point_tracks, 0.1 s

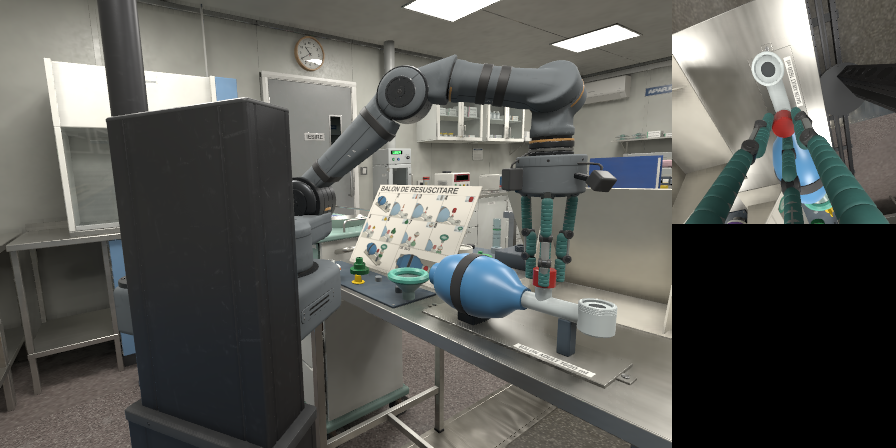R 355 85 608, 4 99 15, -53 14 -84, 33. Base. Camera 1199, -4 -99 -15
0: (547.0, 202.6, 0.590)
1: (544.1, 269.0, 0.630)
2: (542.8, 277.1, 0.586)
base: (0.000, 0.000, 0.000)

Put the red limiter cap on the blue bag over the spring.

0: (546.9, 203.2, 0.590)
1: (537.9, 268.1, 0.640)
2: (549.6, 279.5, 0.575)
